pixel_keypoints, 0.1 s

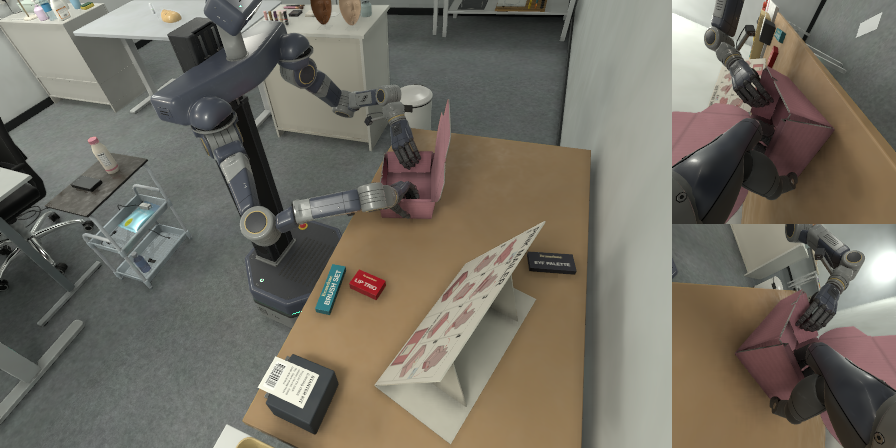R 219 -46 1216, 62 52 59, 9 -79 60, 35, tips 15 24 124, 21 76 126, 4 72 125, -13 68 122, -28 70 109. L 259 -220 1371, 57 69 44, 25 -66 71, 35, tips 15 -25 124, 21 -77 125, 4 -72 125, -13 -69 121, -27 -72 110. Base. Camera 1694, -13 -68 -72

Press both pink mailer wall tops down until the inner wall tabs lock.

R549444502570487503569469499t500504500i499499500m500500500r500497500l500495500 L555365501574400499572411504t500496500i500500500m500500500r500504500l500504500 B500500500
